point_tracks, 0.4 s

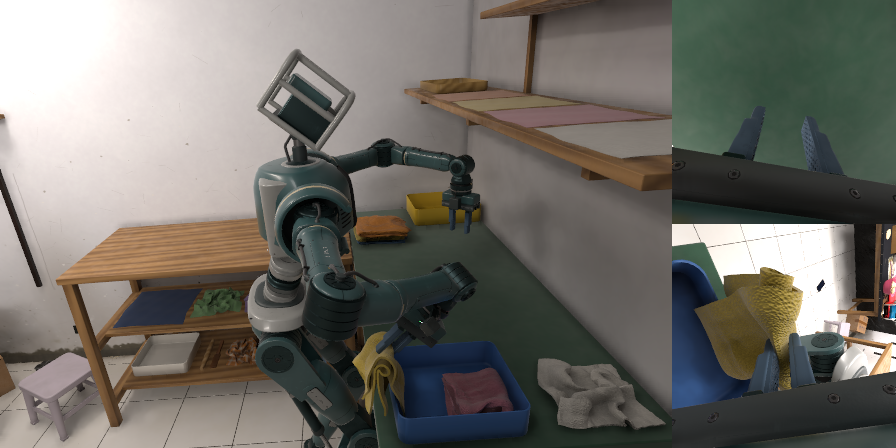R 102 262 878, -63 72 29, -77 -60 -21, 12. L 406 13 1384, 7 93 36, 70 21 -68, 41. Base. Camera 723, -7 -93 -36
0: (424.2, 310.8, 0.843)
1: (389.9, 352.9, 0.881)
2: (378.5, 344.7, 0.874)
10: (460.0, 192.0, 1.341)
11: (467.4, 229.0, 1.363)
12: (450.5, 225.0, 1.405)
base: (0.000, 0.000, 0.000)

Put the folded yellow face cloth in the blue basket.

0: (435.2, 319.8, 0.851)
1: (399.4, 360.3, 0.888)
2: (390.1, 353.6, 0.882)
10: (460.1, 192.0, 1.341)
11: (467.4, 229.0, 1.363)
12: (450.5, 225.0, 1.405)
